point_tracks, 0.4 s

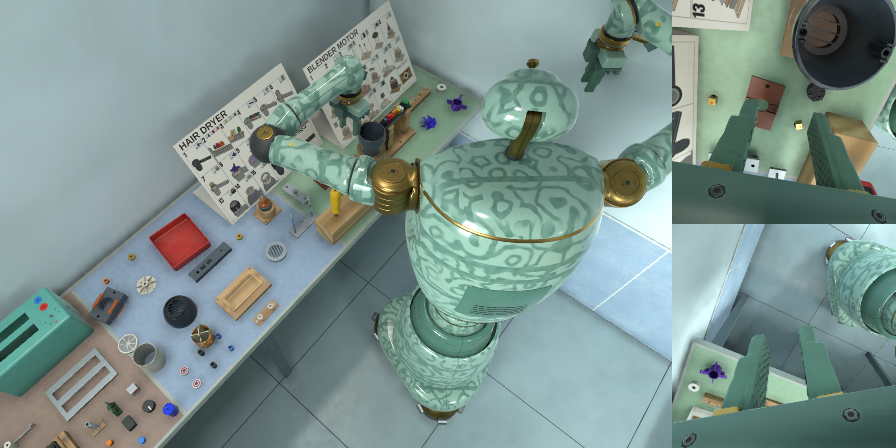R 646 -362 1187, 3 51 86, -2 86 -51, 25. L 40 -286 1373, 4 50 87, 75 56 -35, 41. Base. Camera 2029, -4 -50 -86
0: (609.9, 42.1, 1.084)
1: (585.2, 75.4, 1.199)
2: (589.8, 87.9, 1.176)
10: (348.0, 96.4, 1.269)
11: (356.4, 131.3, 1.362)
12: (340.7, 121.3, 1.384)
base: (0.000, 0.000, 0.000)

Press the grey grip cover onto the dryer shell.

0: (609.8, 42.1, 1.084)
1: (585.3, 75.4, 1.199)
2: (589.8, 87.9, 1.176)
10: (313.3, 120.5, 1.239)
11: (324.3, 154.7, 1.332)
12: (308.8, 144.3, 1.353)
